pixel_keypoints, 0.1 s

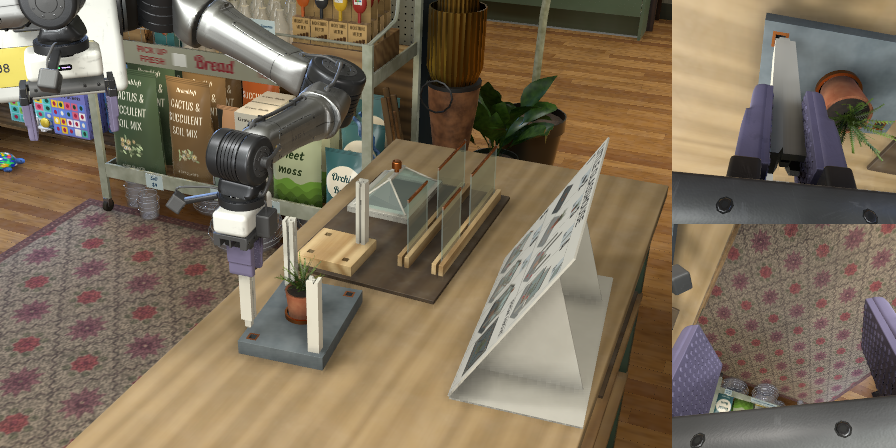R -354 -136 1215, 1 88 47, -96 14 -25, 94. L -135 58 1347, 0 88 48, 34 -45 83, 17. Base. Camera 840, -1 -88 -47

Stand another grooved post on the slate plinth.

R225219500281342500195356500 L408458501414560495408570506 B500500500
